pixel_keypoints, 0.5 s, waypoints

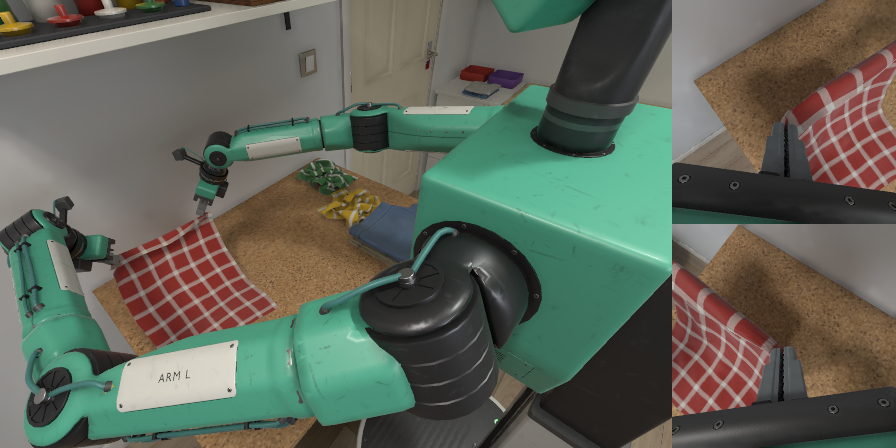R -379 -39 921, -46 68 57, -5 -66 75, 2. L -540 86 787, 2 32 95, 100 -8 1, 2. Base. Camera 1555, -4 -75 -66

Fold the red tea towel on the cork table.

R387458520375506522376502515 L252562527291576522285577523 B500500500
